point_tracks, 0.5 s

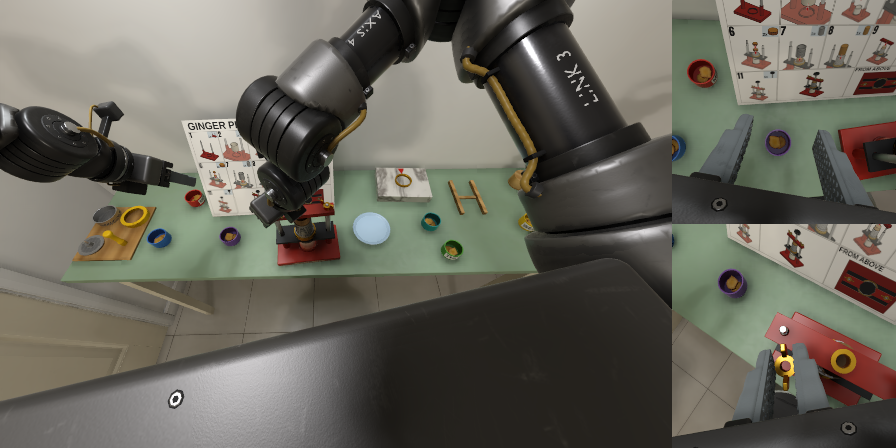R -131 -30 495, -36 17 92, 69 -62 38, 17. L -352 -100 496, 11 0 99, 98 19 -11, 53. Base. Camera 649, 0 -52 -85
0: (284.0, 193.4, 0.385)
1: (269.4, 214.2, 0.488)
2: (282.4, 204.4, 0.502)
10: (117.7, 163.5, 0.377)
11: (190.9, 180.6, 0.492)
12: (161.4, 175.2, 0.500)
base: (0.000, 0.000, 0.000)

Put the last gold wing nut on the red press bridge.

0: (279.9, 188.2, 0.393)
1: (267.7, 208.8, 0.497)
2: (277.7, 201.4, 0.508)
10: (119.3, 162.8, 0.378)
11: (192.0, 180.1, 0.493)
12: (162.5, 174.7, 0.501)
